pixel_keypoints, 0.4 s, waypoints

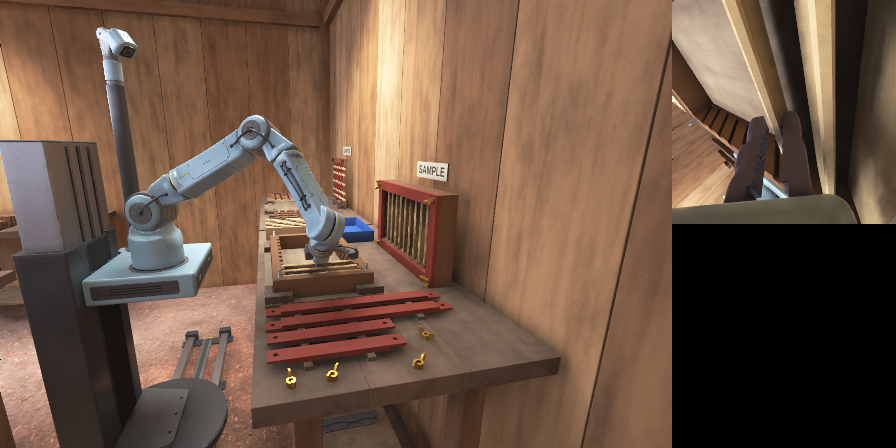R -53 121 938, -14 60 79, 17 80 -58, 14. Base. Camera 391, 0 -97 -23

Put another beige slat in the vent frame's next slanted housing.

R486506463481536466483551465 B500500500
